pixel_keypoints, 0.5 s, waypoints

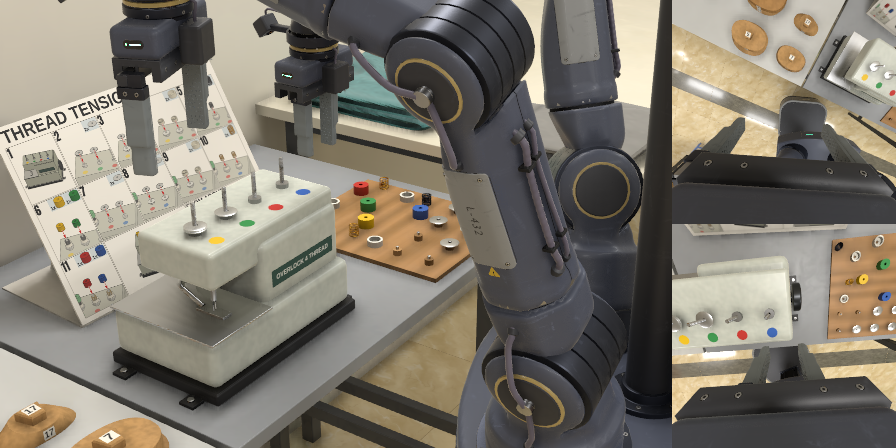R -25 -111 1496, 2 90 43, 60 -36 72, 40. L -154 -81 1051, 3 90 43, 28 -43 86, 110. Base. Camera 808, -3 -90 -43

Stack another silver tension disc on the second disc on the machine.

R566295583556422581578403579 L325183500363335500307409500 B500500500
